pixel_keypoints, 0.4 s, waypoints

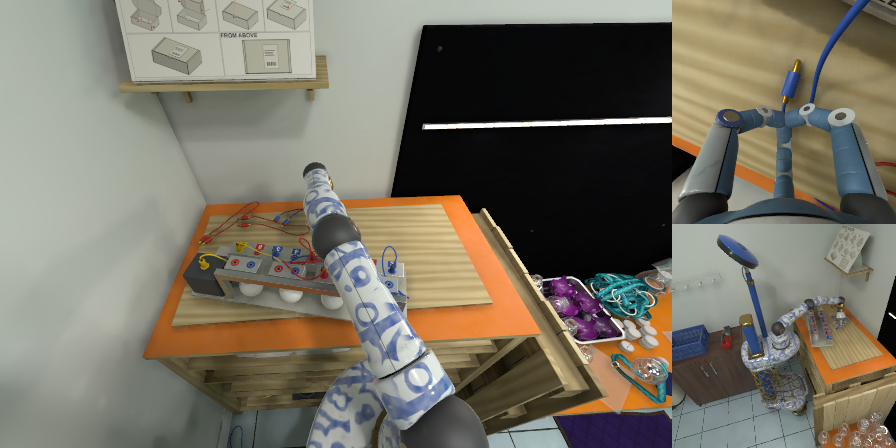R 23 35 946, 33 72 62, -90 5 43, 0, tips 0 -5 134, 7 4 133, -7 4 135. Base. Head -3 46. Camera 1597, 0 -70 -72

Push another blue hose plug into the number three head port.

R494469486510508484502508489t500509493i490494492m512492490 E500500
